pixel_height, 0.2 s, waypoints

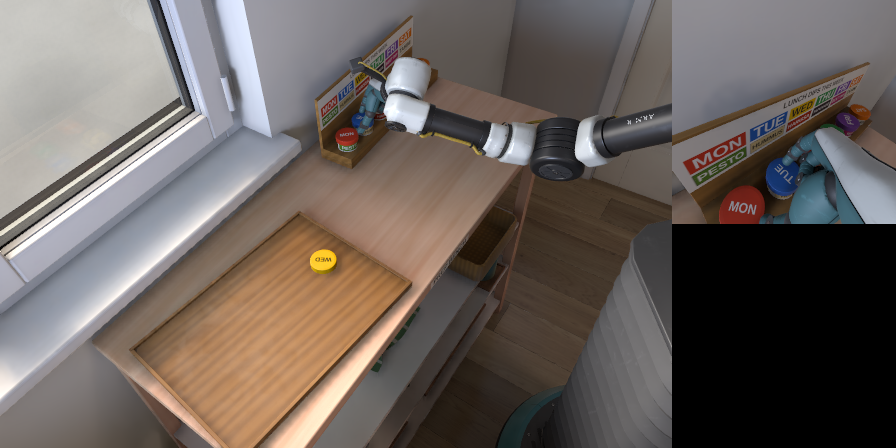R -1 765 1026, -45 89 4, 8 0 100, 41, tips 15 8 125, 15 85 126, 6 43 73, -10 41 62, -21 39 57. Base. Camera 848, -6 74 68, 100 8 0

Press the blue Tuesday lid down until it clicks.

R361123076500500500499t500500500i500500500m500500500r500500502l500500501 B500500500
